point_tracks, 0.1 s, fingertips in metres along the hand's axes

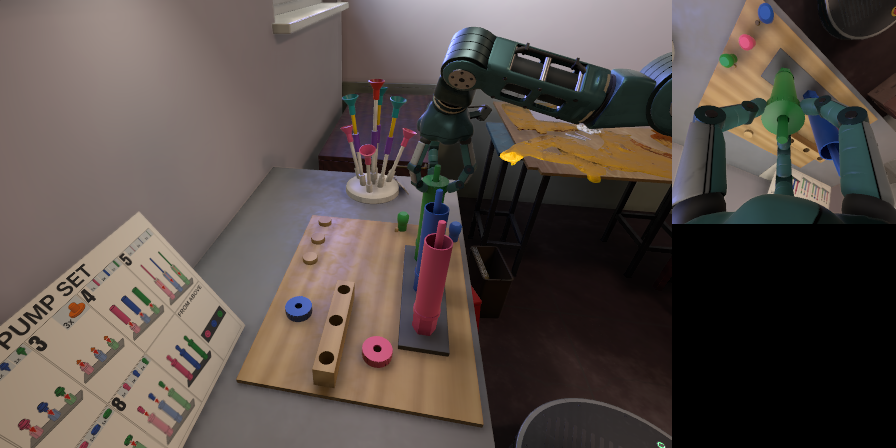R 193 -82 699, 1 82 57, -4 57 -82, 43, tips 0 -31 151, 26 15 151, -25 14 151. Base. Camera 549, -2 -83 -56
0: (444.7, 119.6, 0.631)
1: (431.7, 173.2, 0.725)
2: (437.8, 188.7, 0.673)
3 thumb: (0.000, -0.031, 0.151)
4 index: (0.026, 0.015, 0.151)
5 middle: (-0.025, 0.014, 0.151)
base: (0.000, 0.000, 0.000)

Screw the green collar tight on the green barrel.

0: (443.3, 128.6, 0.639)
1: (433.8, 182.6, 0.726)
2: (434.3, 194.3, 0.688)
3 thumb: (0.000, 0.002, 0.134)
4 index: (-0.013, -0.007, 0.124)
5 middle: (0.014, -0.009, 0.124)
